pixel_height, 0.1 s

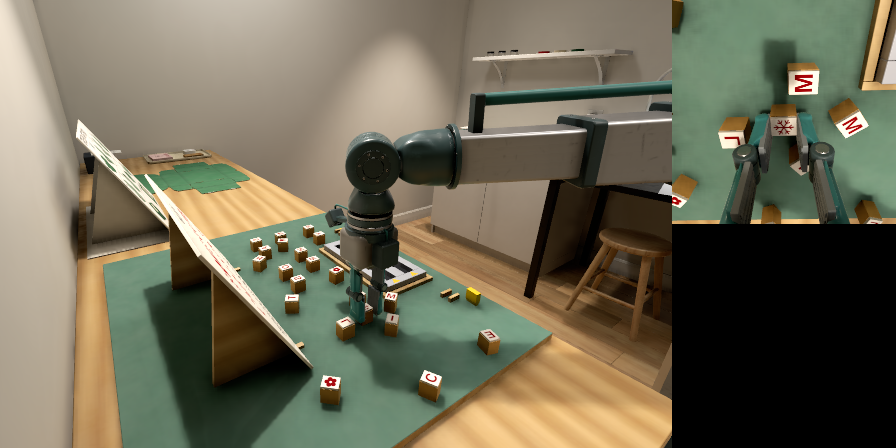R 45 328 461, 0 100 0, 83 0 56, 21. Base. Camera 370, 0 38 93, 100 1 0

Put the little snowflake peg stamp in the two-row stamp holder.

R365300052500500500492 B500500500
